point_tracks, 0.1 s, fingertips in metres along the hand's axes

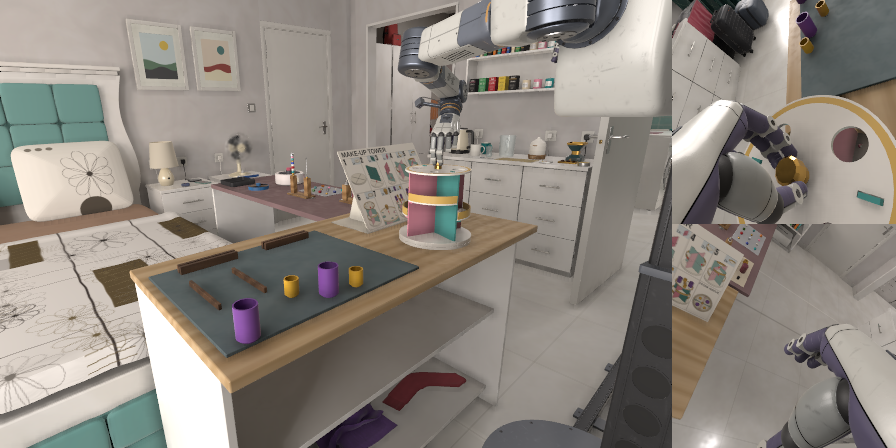R 725 -512 1147, 3 96 29, -51 -24 82, 96, tips 15 -12 123, 21 106 124, 4 106 125, -13 107 122, -28 104 102. L 312 -194 1145, 3 96 29, 43 -27 86, 21, tips 18 -29 124, 23 -65 125, 5 -64 125, -10 -43 56, -22 -42 51. Base. Camera 403, -3 -96 -29
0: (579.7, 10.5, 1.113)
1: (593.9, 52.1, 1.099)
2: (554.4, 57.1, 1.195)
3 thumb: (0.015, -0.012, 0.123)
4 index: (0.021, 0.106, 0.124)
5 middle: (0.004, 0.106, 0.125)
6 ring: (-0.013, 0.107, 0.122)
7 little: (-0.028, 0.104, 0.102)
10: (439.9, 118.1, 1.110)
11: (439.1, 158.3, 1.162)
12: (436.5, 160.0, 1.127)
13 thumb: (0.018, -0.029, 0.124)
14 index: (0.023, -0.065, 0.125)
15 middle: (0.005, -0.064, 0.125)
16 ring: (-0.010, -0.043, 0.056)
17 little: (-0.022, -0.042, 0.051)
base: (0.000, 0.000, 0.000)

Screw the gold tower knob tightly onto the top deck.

0: (579.8, 10.4, 1.112)
1: (594.0, 52.0, 1.099)
2: (554.4, 57.1, 1.195)
10: (439.9, 118.5, 1.110)
11: (439.1, 158.6, 1.163)
12: (436.2, 160.5, 1.125)
13 thumb: (0.018, -0.026, 0.124)
14 index: (0.023, -0.068, 0.125)
15 middle: (0.005, -0.067, 0.125)
16 ring: (-0.010, -0.042, 0.056)
17 little: (-0.021, -0.041, 0.052)
